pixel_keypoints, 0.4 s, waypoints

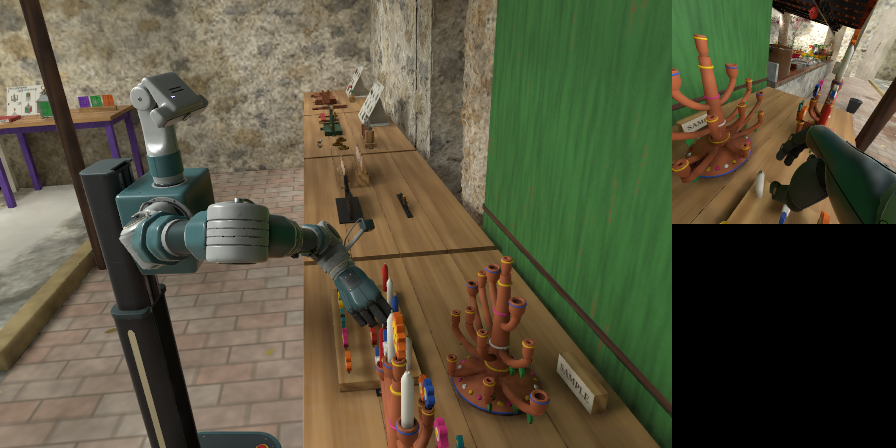R 112 204 1029, 56 76 33, 22 24 -94, 30, tips 15 25 124, 24 69 126, 6 69 125, -10 40 66, -21 39 60. Base. Camera 759, -6 -91 -40

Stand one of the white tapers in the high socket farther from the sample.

R533609517558661517567677518t500499500i500499500m500500500r500500500l500500500
